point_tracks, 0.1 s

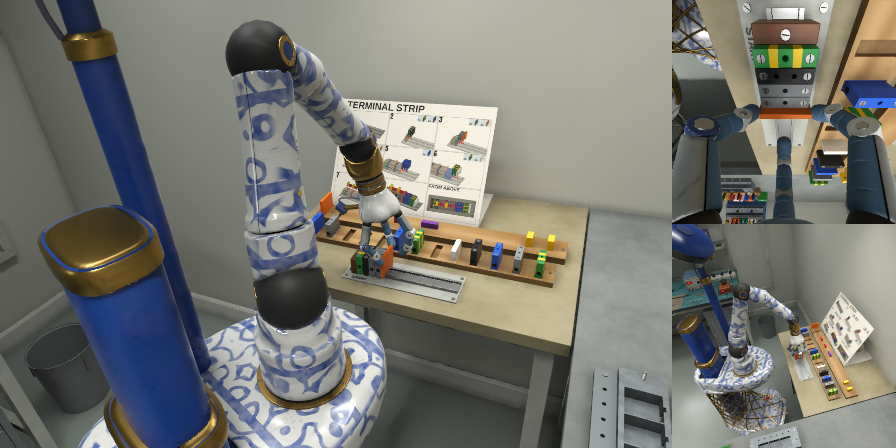R 123 59 1063, 32 87 38, 80 -46 38, 51, tips 0 -39 147, 34 22 147, -18 11 143. Base. Camera 675, -9 -85 -51
0: (376.1, 201.2, 1.017)
1: (379.4, 258.2, 1.049)
2: (404.4, 242.4, 1.076)
3: (0.000, -0.039, 0.147)
4: (0.034, 0.022, 0.147)
5: (-0.018, 0.011, 0.143)
base: (0.000, 0.000, 0.000)

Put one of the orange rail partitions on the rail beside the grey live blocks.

0: (376.0, 201.0, 1.017)
1: (379.0, 258.3, 1.049)
2: (404.7, 242.0, 1.076)
4: (0.035, 0.022, 0.147)
5: (-0.020, 0.012, 0.143)
